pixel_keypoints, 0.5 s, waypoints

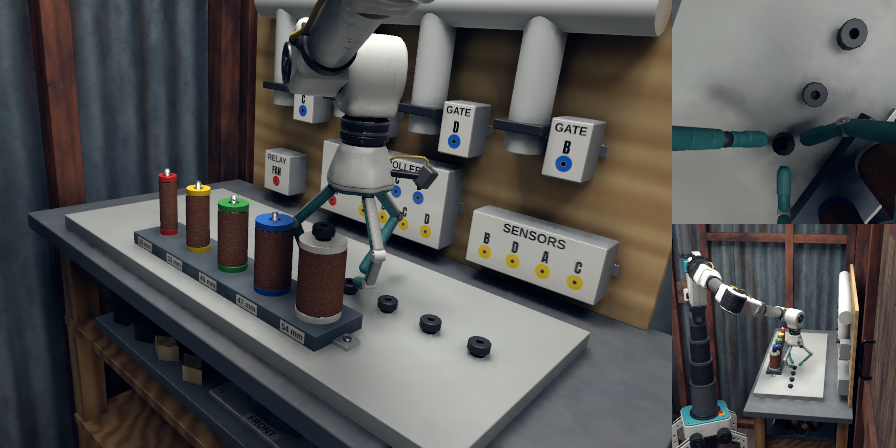R 19 91 723, -7 94 33, -68 19 -70, 38, tips 0 -25 167, 22 12 167, -22 12 167. Base. Camera 1196, 7 -94 -32

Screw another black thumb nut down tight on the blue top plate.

R519493510527607512496627508t500499500i500500500m500500500 B500501500
